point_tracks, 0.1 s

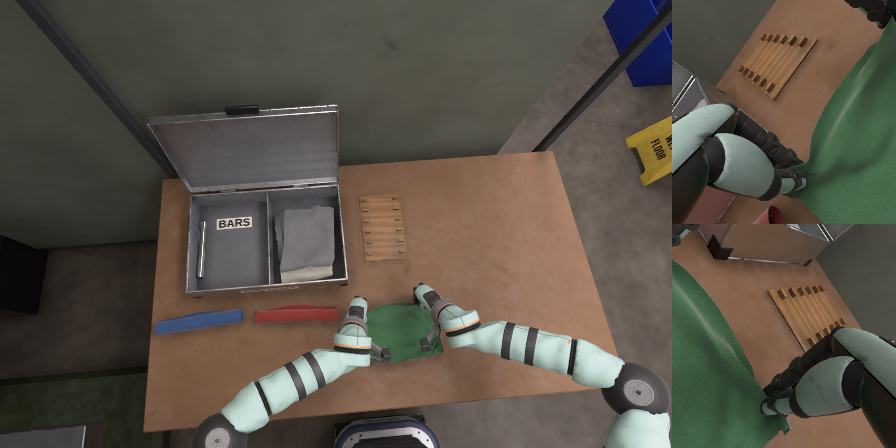R 212 199 992, 0 35 94, -39 -86 32, 0, tips 12 32 106, 17 41 105, 3 40 106. L 56 229 981, 0 35 94, -12 93 -35, 0, tips 13 -32 105, 18 -42 105, 3 -38 105. Base. Camera 1891, 0 -35 -94
0: (428.2, 292.0, 0.879)
1: (419.3, 304.1, 0.989)
2: (415.7, 296.9, 0.995)
3: (0.012, 0.032, 0.106)
4: (0.017, 0.041, 0.105)
5: (0.003, 0.040, 0.106)
10: (360.1, 305.7, 0.868)
11: (356.6, 316.8, 0.977)
12: (357.4, 308.9, 0.984)
13: (0.013, -0.032, 0.105)
14: (0.018, -0.042, 0.105)
15: (0.003, -0.038, 0.105)
base: (0.000, 0.000, 0.000)

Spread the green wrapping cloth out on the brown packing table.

0: (429.4, 291.9, 0.871)
1: (420.3, 304.3, 0.980)
2: (416.7, 297.0, 0.987)
3: (0.013, 0.049, 0.100)
4: (0.017, 0.032, 0.101)
5: (0.004, 0.034, 0.103)
10: (360.6, 305.4, 0.860)
11: (357.0, 316.8, 0.969)
12: (357.9, 308.8, 0.976)
13: (0.014, -0.046, 0.101)
14: (0.017, -0.034, 0.103)
15: (0.004, -0.034, 0.104)
